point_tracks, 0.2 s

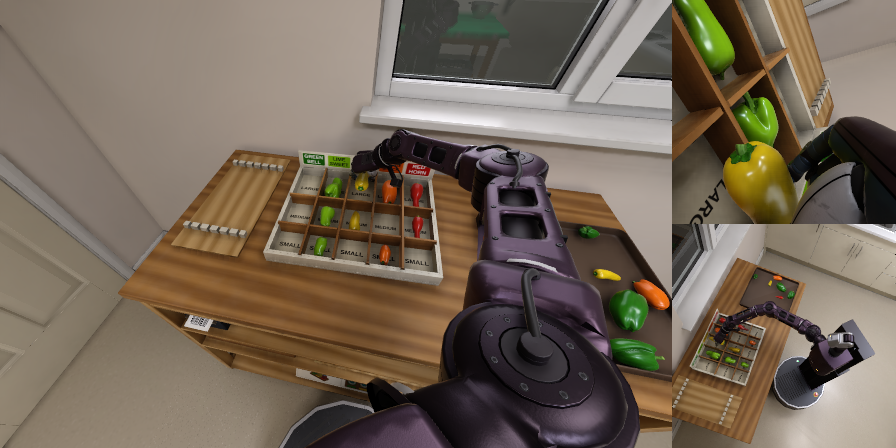R 80 -141 782, 8 24 97, -99 -13 12, 18, tips 14 17 105, 13 59 105, 6 37 53, -9 36 47, -18 35 43. Base. Head -34 49. Camera 584, 0 -66 -75
0: (362.2, 157.2, 0.666)
1: (367.7, 177.2, 0.779)
2: (355.1, 175.9, 0.784)
3: (0.014, 0.017, 0.105)
4: (0.013, 0.059, 0.105)
5: (0.006, 0.037, 0.053)
6: (-0.009, 0.036, 0.047)
7: (-0.018, 0.035, 0.043)
base: (0.000, 0.000, 0.000)
head: (-0.600, 0.851)

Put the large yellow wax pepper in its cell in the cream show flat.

0: (362.3, 157.7, 0.667)
1: (365.0, 177.3, 0.782)
2: (357.4, 176.6, 0.785)
3: (0.015, 0.030, 0.102)
4: (0.015, 0.047, 0.102)
